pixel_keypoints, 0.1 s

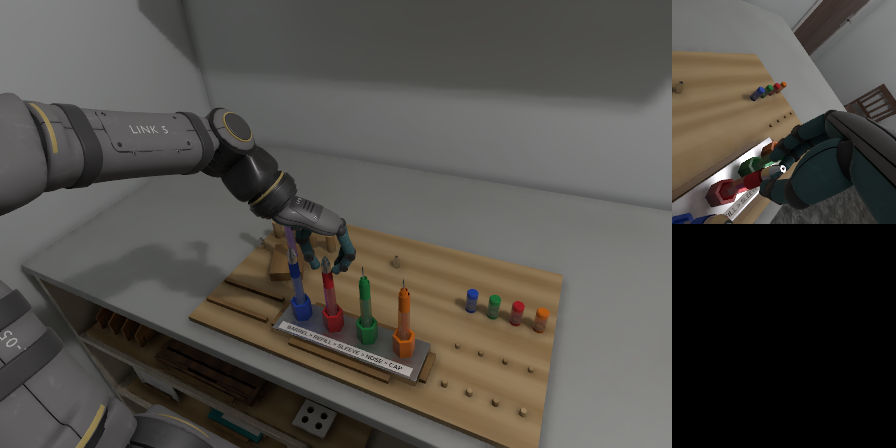R -14 54 597, 8 80 59, 98 5 -21, 18, tips 12 24 105, 20 55 106, 6 55 105. Base. Camera 1354, -9 -80 -59

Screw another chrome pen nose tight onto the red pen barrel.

R479449501474564486502551516t500500500i500501500m500500500 B500500500
